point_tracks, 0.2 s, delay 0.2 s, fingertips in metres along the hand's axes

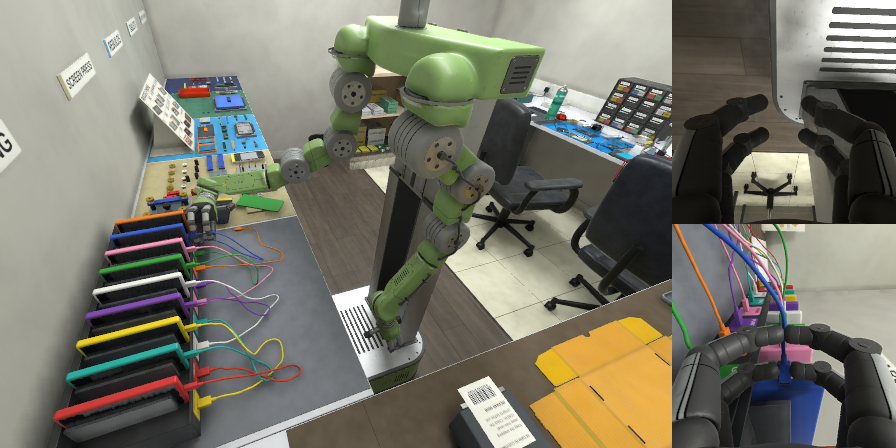R -376 31 839, 24 61 -76, 4 -79 -62, 0, tips 19 -6 131, 18 7 131, -18 12 129, -18 -12 130. L 204 432 1122, 21 70 68, -35 -60 72, 30, tips 18 23 147, 18 -23 147, -18 -23 147, -18 23 147. Base. Camera 1495, 4 -78 -63
0: (203.8, 209.5, 0.930)
1: (200.9, 236.8, 0.845)
2: (199.2, 231.4, 0.833)
3 thumb: (0.019, -0.006, 0.131)
4 index: (0.018, 0.007, 0.131)
5 middle: (-0.018, 0.012, 0.129)
6 ring: (-0.018, -0.012, 0.130)
10: (386.9, 323.9, 1.040)
11: (386.6, 333.2, 1.140)
12: (393.1, 345.0, 1.104)
13 thumb: (0.018, 0.023, 0.147)
14 index: (0.018, -0.023, 0.147)
15 middle: (-0.018, -0.023, 0.147)
16 ring: (-0.018, 0.023, 0.147)
base: (0.000, 0.000, 0.000)

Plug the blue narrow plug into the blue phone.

0: (200.3, 209.7, 0.926)
1: (197.0, 237.3, 0.841)
2: (195.2, 231.8, 0.829)
3 thumb: (0.019, 0.012, 0.116)
4 index: (0.018, -0.021, 0.108)
5 middle: (-0.018, -0.013, 0.112)
6 ring: (-0.018, 0.013, 0.111)
10: (386.9, 323.9, 1.040)
11: (386.6, 333.2, 1.141)
12: (393.1, 345.0, 1.104)
13 thumb: (0.018, 0.023, 0.146)
